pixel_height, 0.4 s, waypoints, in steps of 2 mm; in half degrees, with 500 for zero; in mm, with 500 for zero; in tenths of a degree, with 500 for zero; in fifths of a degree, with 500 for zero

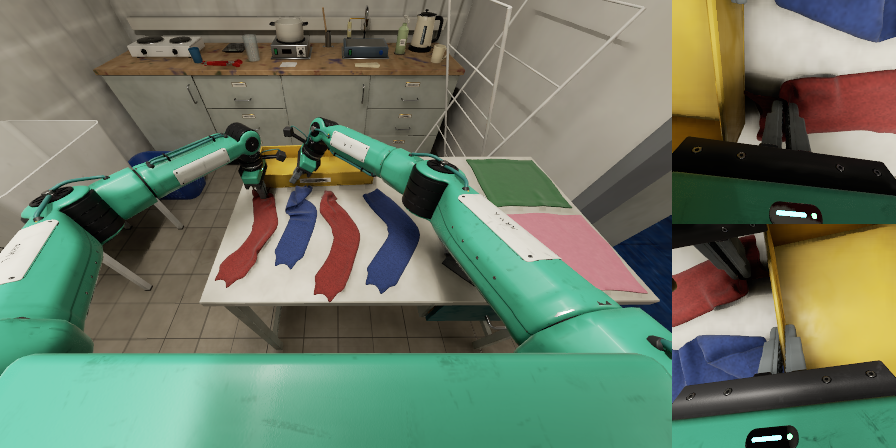R -150 525 615, -57 82 -3, -5 1 100, 5. L -251 547 561, 1 100 1, 0 0 -100, 5. Base. Head 0 52. Camera 1425, 0 79 62, 100 0 0

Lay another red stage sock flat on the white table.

R293177450501502500495 L261195439499500500495 B500500500 E500500
